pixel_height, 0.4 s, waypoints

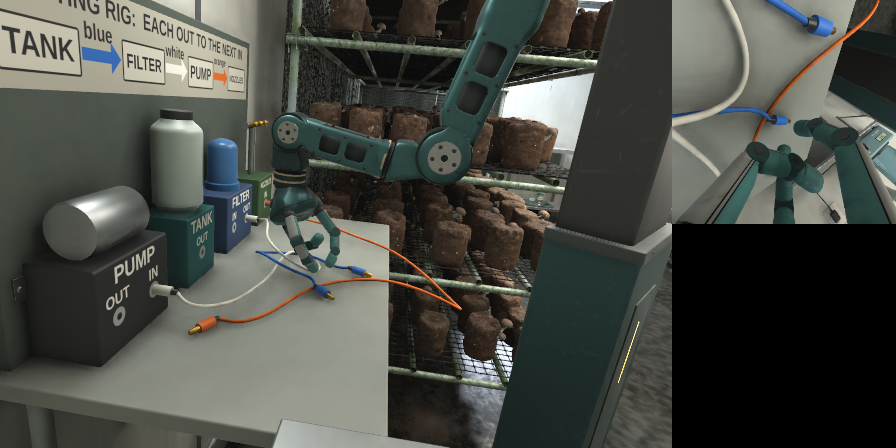R -8 282 690, 44 78 -44, 55 -62 -55, 33, tips 0 30 106, 19 11 152, -19 11 152. Base. Camera 333, 3 28 96, 100 -9 0

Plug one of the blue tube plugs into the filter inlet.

R317268046500496499500t500499500i500500500m500500500 B500500500
